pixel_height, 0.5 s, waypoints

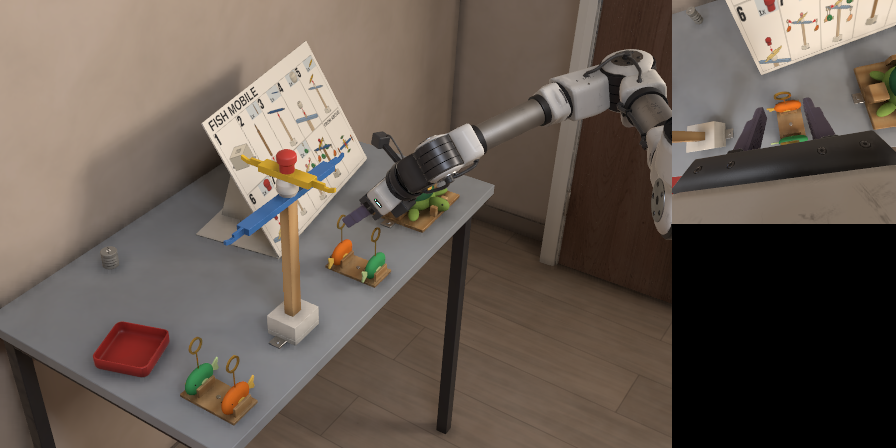R 39 908 1358, -56 73 39, 55 -2 83, 52. Base. Camera 1040, 0 57 82, 100 0 0

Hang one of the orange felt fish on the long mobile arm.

R342220099501499501500
